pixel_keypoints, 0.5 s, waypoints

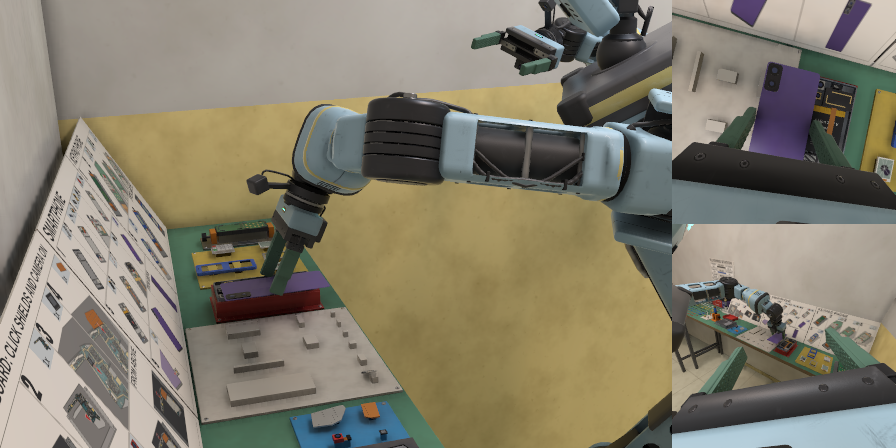R 313 -318 1496, -75 29 -60, -64 -53 56, 110. L -98 83 1231, -38 91 15, -25 -26 93, 75. Base. Camera 501, -4 -96 -29

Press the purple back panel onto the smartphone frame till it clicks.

R700234500 L466462558435549554444574562 B500500500
